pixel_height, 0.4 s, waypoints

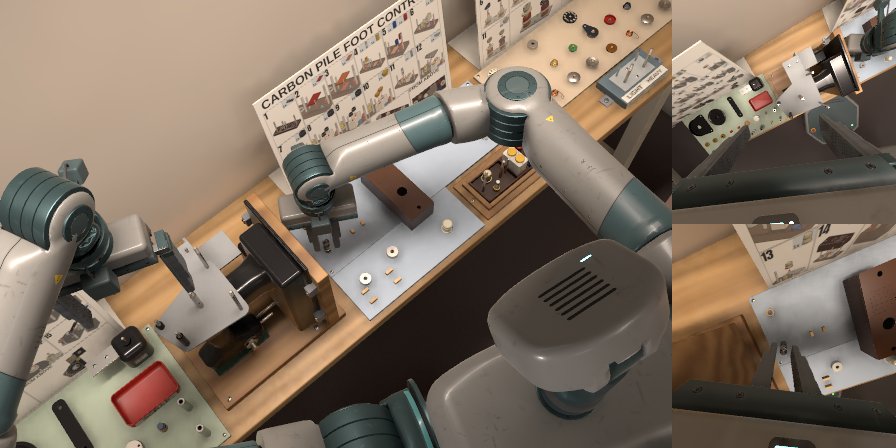R -124 1215 557, 0 100 0, 99 0 16, 26. L -339 861 321, 0 100 0, 94 0 33, 128. Base. Camera 1260, -8 90 44, 100 9 0

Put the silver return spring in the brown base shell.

R325241045500500500474 L136298400500500500500 B500500500
